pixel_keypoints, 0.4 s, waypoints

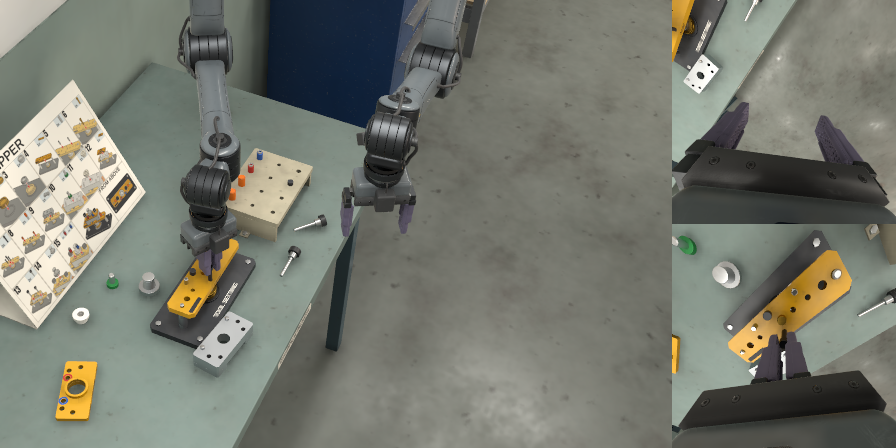R -244 78 1770, -8 69 72, 78 -41 48, 11. L 69 2 1638, -8 69 72, 99 -5 16, 94. Base. Camera 1461, 8 -69 -72

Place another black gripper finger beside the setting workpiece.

R373499504370567506378561503 B500500500
